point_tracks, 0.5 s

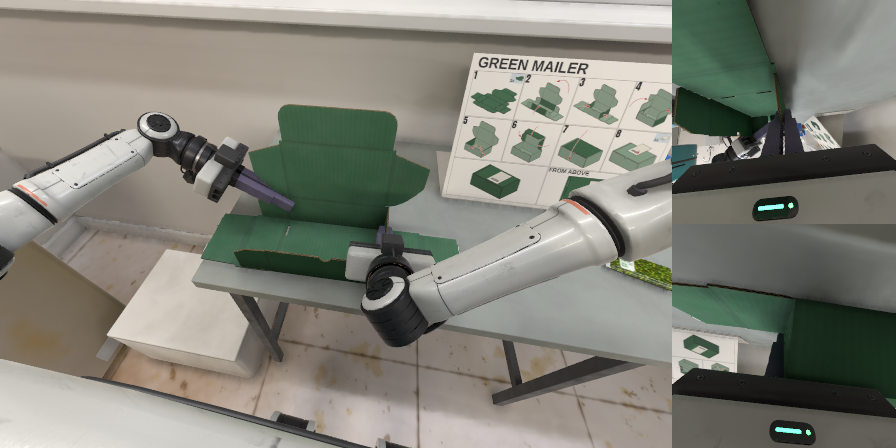R 100 20 557, 13 -31 94, -99 -12 10, 3. L -100 -45 570, 84 44 32, 15 -75 65, 4. Base. Head 12 50. Camera 463, 0 -64 -77
0: (387.0, 257.8, 0.444)
1: (389.5, 233.2, 0.556)
2: (378.4, 231.9, 0.558)
10: (232.2, 172.6, 0.532)
11: (288.6, 197.4, 0.578)
12: (285.6, 205.3, 0.562)
base: (0.000, 0.000, 0.000)
head: (0.211, 0.871)

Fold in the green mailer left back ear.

0: (386.6, 257.4, 0.444)
1: (388.8, 233.0, 0.556)
2: (378.9, 231.8, 0.558)
10: (229.4, 172.6, 0.533)
11: (288.5, 190.8, 0.593)
12: (279.8, 212.9, 0.550)
